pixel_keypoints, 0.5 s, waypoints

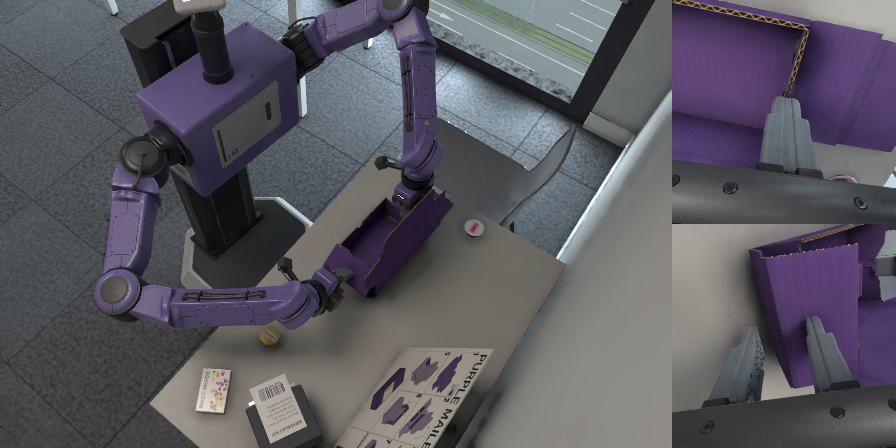R 13 128 1275, 47 -13 87, 45 -82 -36, 38. L 172 -25 1379, -5 59 81, 65 -59 47, 0. Base. Camera 1230, 1 -52 -86

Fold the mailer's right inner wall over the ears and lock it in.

R512539515513575507527549530 L579440506572484506567491506 B500500500
